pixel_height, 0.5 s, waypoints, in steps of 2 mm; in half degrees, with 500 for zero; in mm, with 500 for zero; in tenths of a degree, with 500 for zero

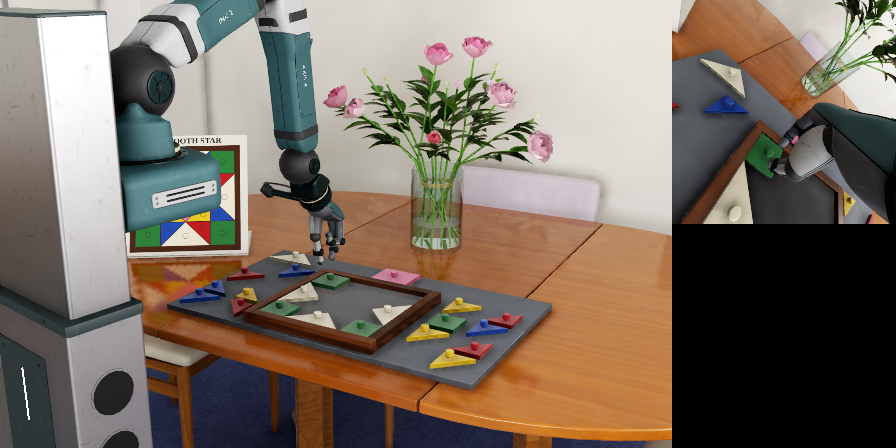R -25 549 1608, -3 100 -6, 57 6 82, 12, tips 15 29 124, 15 67 125, 7 44 72. Base. Camera 1338, 0 29 96, 100 1 0

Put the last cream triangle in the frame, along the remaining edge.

R312252406499598553499t500500500i500499500m499499501 B500500500
